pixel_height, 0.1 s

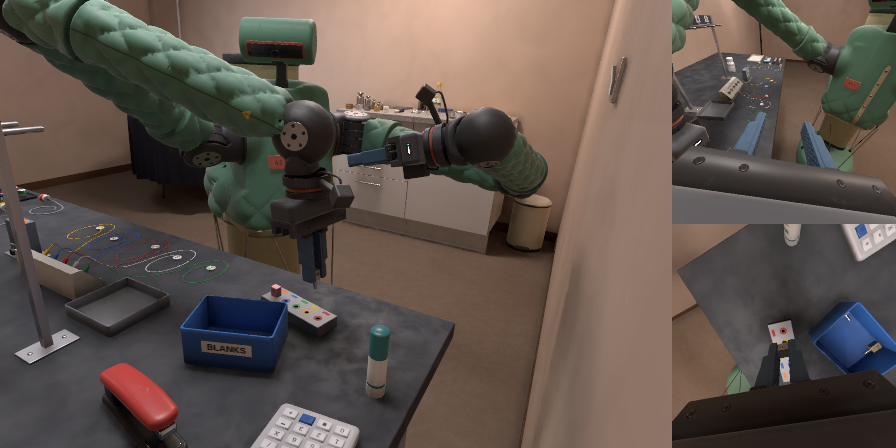R -22 295 573, 10 99 -6, -66 2 -75, 13. L 53 153 731, -85 29 44, 50 16 85, 50. Camera 398, 1 35 94, 100 -4 0

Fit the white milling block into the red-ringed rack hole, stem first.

R318284080506500510487 L362159245
